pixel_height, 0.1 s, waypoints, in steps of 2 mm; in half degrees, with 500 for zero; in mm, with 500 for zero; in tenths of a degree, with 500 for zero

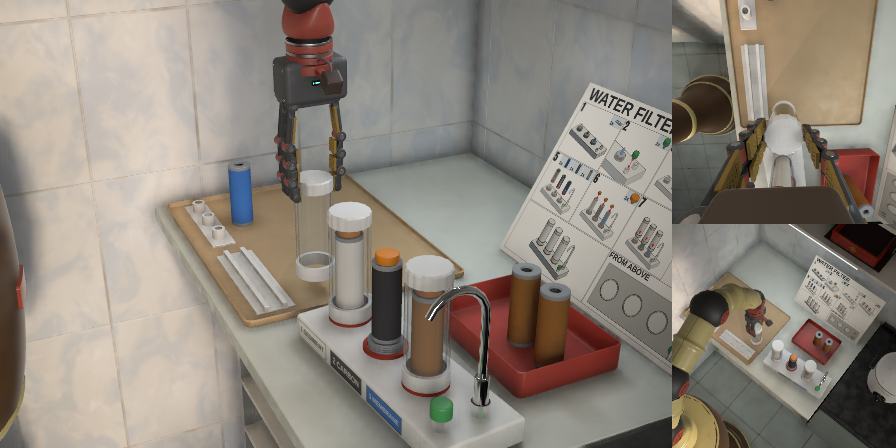R -39 487 1192, 0 100 1, 91 -1 42, 54. Base. Camera 1471, -1 42 91, 100 1 0

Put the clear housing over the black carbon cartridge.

R314145520500489500491 B500500500
